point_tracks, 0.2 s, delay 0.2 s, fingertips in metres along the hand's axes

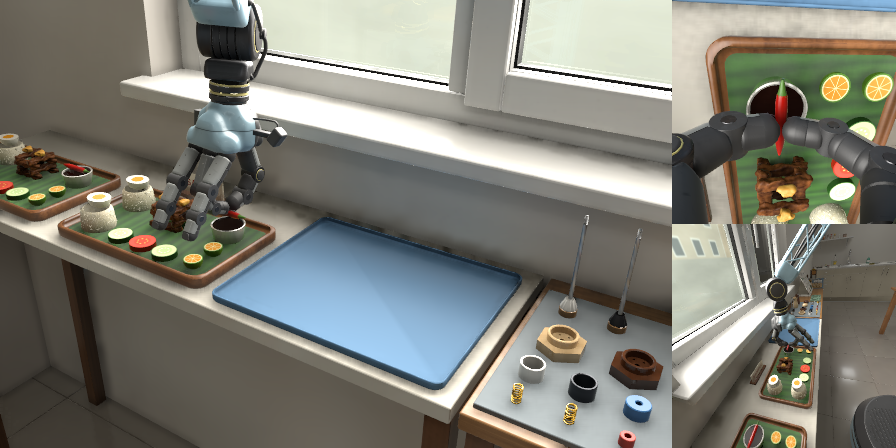R -175 -22 1079, -8 93 36, -54 26 -80, 1, tips 0 -15 158, 30 112 167, 0 9 160, -30 112 167. Camera 1336, 2 -89 -45
0: (227.1, 135.7, 1.036)
1: (229.8, 207.6, 1.087)
2: (221.0, 210.8, 1.070)
3 thumb: (0.000, -0.015, 0.158)
4 index: (0.030, 0.112, 0.167)
5 middle: (0.000, 0.009, 0.160)
6 ring: (-0.030, 0.112, 0.167)

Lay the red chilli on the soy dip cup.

0: (226.9, 138.7, 1.039)
1: (229.5, 210.3, 1.090)
2: (221.3, 213.4, 1.074)
3 thumb: (0.000, -0.014, 0.157)
4 index: (0.030, 0.112, 0.166)
5 middle: (0.000, 0.007, 0.159)
